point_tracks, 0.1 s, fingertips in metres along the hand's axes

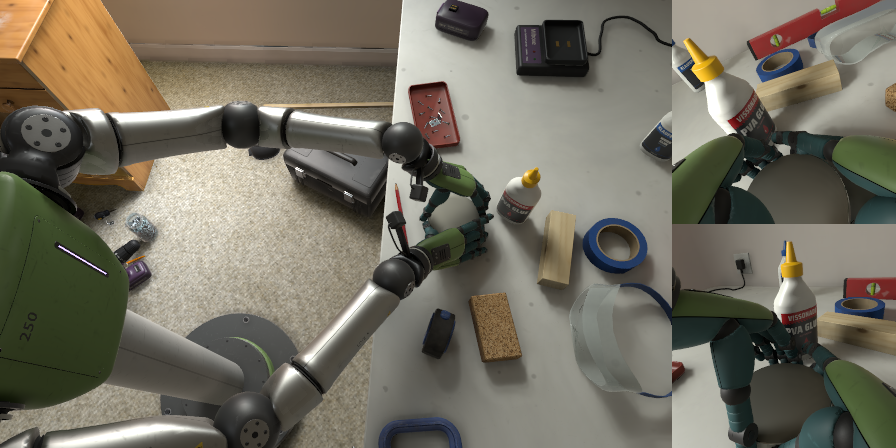R 219 2 953, 10 -34 93, 98 -14 -15, 96, tips 17 20 127, 27 144 97, 2 125 119, -15 133 108, -39 125 83. L 245 -18 945, 11 63 77, -99 6 9, 96, tips 15 14 122, 21 -106 124, 4 -103 125, -13 -103 121, -28 -102 103. Camera 903, -9 -42 -90
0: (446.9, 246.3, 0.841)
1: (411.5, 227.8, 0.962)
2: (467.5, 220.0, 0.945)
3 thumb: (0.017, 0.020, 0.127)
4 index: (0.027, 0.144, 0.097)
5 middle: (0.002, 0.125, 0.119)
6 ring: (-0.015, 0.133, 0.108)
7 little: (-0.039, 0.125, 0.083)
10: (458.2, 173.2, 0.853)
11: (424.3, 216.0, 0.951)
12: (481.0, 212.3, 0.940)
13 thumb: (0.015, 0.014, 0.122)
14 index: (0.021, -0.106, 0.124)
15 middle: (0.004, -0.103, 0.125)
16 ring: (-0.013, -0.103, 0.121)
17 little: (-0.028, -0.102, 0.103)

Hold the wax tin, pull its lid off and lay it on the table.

0: (447.0, 246.3, 0.841)
1: (414.6, 227.5, 0.962)
2: (464.9, 220.4, 0.945)
3 thumb: (0.017, 0.040, 0.125)
4 index: (0.027, 0.143, 0.097)
5 middle: (0.005, 0.104, 0.125)
10: (458.1, 173.4, 0.853)
11: (425.9, 216.1, 0.950)
12: (479.1, 212.6, 0.941)
13 thumb: (0.015, -0.006, 0.127)
14 index: (0.021, -0.098, 0.127)
15 middle: (0.004, -0.100, 0.126)
16 ring: (-0.013, -0.101, 0.121)
17 little: (-0.028, -0.100, 0.104)
